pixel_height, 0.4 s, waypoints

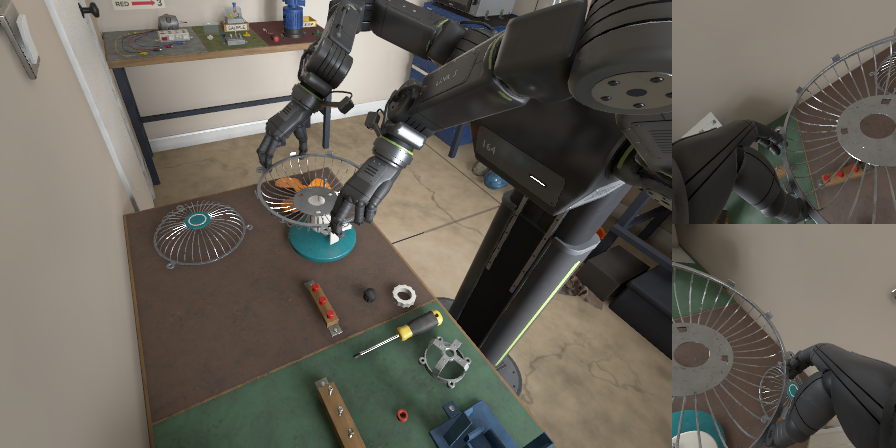R -76 409 618, -1 100 0, -85 -1 -53, 64, tips 6 2 104, 17 80 105, 5 78 105, -8 34 54, -18 33 49. L 57 410 451, 0 100 0, 73 0 69, 66, tips 13 -1 104, 20 -79 105, 5 -78 105, -8 -34 56, -18 -33 50. Base. Camera 651, 4 68 73, 100 -6 0

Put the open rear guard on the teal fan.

R286161241500499500499t507499501i503498501m500499500r500500500l500500500 L352217242500500500485t510496500i502504501r500500500l500500500 B449423501
